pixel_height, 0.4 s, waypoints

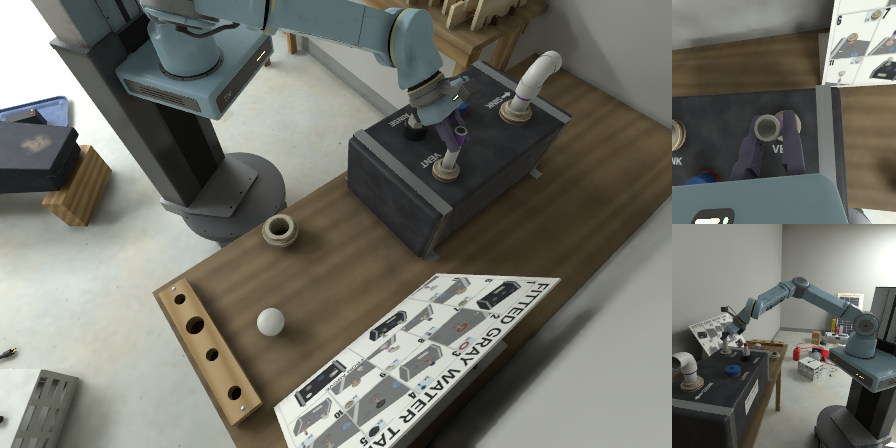R 206 471 447, 53 69 -50, -69 1 -72, 20. Camera 729, 0 86 51, 100 1 0

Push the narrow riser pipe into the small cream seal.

R452146250501500502511
